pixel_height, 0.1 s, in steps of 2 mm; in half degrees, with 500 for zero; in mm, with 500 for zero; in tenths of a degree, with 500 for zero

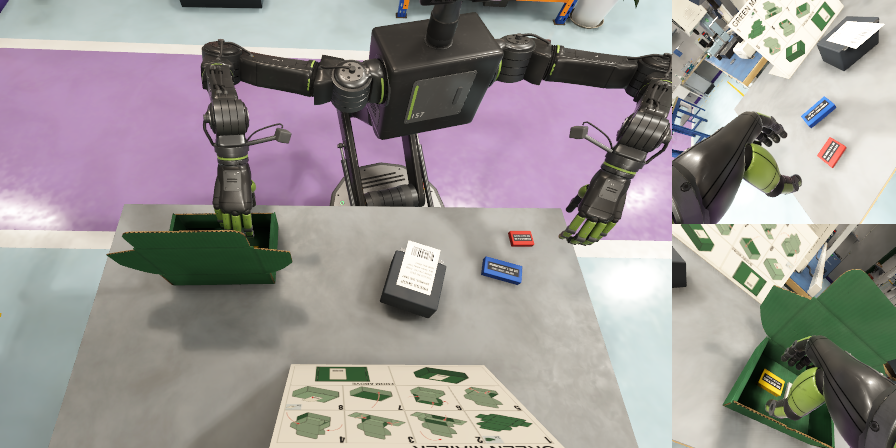R -179 720 392, 0 100 -3, 0 -3 -100, 65, tips 15 7 125, 21 87 125, 4 87 125, -13 88 122, -28 88 110. L 537 729 392, 0 100 0, 40 0 92, 61, tips 15 -9 124, 21 -85 125, 4 -85 125, -13 -86 121, -28 -88 109. Base. Camera 1657, 1 89 46, 100 -2 0

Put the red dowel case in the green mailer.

R269204476500504500502t500499500i500501500m500501500r500501500l500502499 L551223451500482500502t500501500i500499500m500499500r500499500l500500500 B500500500
